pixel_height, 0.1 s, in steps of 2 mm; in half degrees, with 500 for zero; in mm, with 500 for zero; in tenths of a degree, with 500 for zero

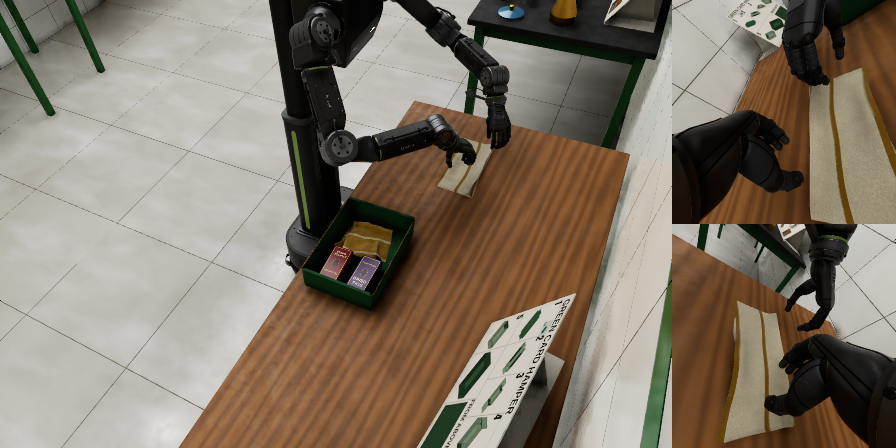R 301 1199 1286, 0 100 -1, 89 1 46, 40, tips 12 13 104, 17 66 105, 3 65 106, -11 65 102, -23 67 92. L 424 1200 1378, 0 100 1, -12 -1 99, 39, tips 13 -13 104, 18 -65 105, 3 -65 106, -11 -66 102, -23 -67 92. Base. Camera 2075, -5 75 66, 100 7 0

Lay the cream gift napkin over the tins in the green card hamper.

R454157438501478500499t500500500i500500500m500500500r500500500l500500500 L489143438499522500501t500500500i500501500m500500500r500500500l499500500 B500500500
